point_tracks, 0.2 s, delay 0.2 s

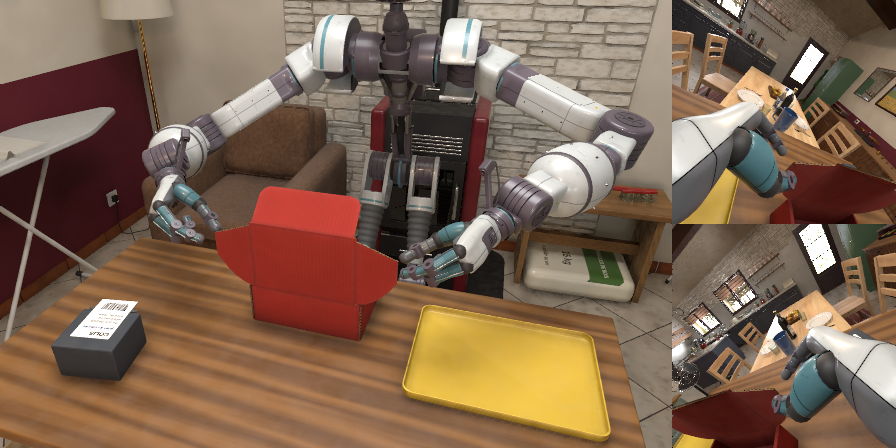R -265 14 1017, 79 58 -20, -49 41 -77, 15, tips 21 33 153, 23 83 155, 9 54 93. L 134 73 907, -90 34 28, 10 -47 88, 16, tips 22 -32 154, 23 -83 155, 9 -54 93. Base. Camera 699, -1 -88 -48
0: (160.7, 196.4, 1.040)
1: (209.7, 226.4, 1.030)
2: (197.6, 233.9, 1.003)
3: (0.021, 0.033, 0.153)
4: (0.023, 0.083, 0.155)
5: (0.009, 0.054, 0.093)
10: (474.3, 241.9, 0.873)
11: (408.9, 258.2, 0.923)
12: (409.5, 269.1, 0.891)
13: (0.022, -0.032, 0.154)
14: (0.023, -0.083, 0.155)
15: (0.009, -0.054, 0.093)
base: (0.000, 0.000, 0.000)

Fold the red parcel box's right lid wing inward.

0: (176.1, 198.6, 1.031)
1: (225.8, 229.0, 1.021)
2: (214.0, 236.5, 0.994)
10: (452.5, 238.2, 0.883)
11: (388.9, 254.8, 0.932)
12: (388.9, 265.4, 0.900)
13: (0.021, -0.033, 0.153)
15: (0.009, -0.055, 0.093)
